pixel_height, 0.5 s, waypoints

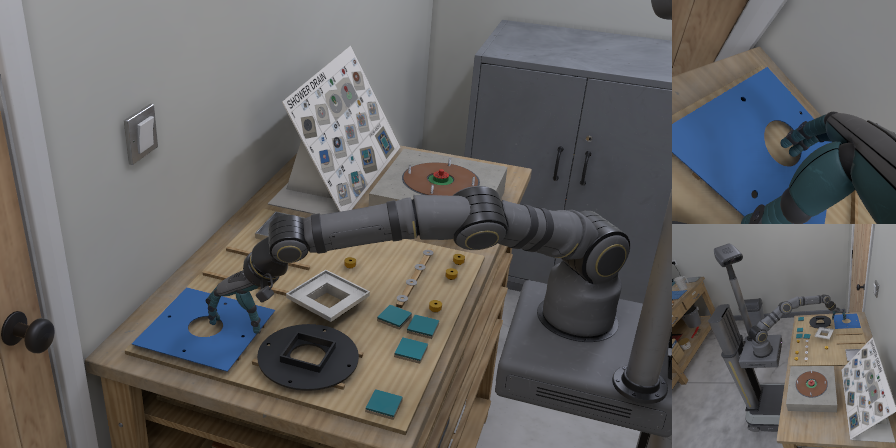R -164 900 1193, 3 100 -2, -93 3 37, 72, tips 13 -3 105, 18 81 106, 3 82 105. Base. Camera 947, 1 50 86, 100 -2 0

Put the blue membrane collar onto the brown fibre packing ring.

R235332023t500501500i500500500m500500500 B500500500
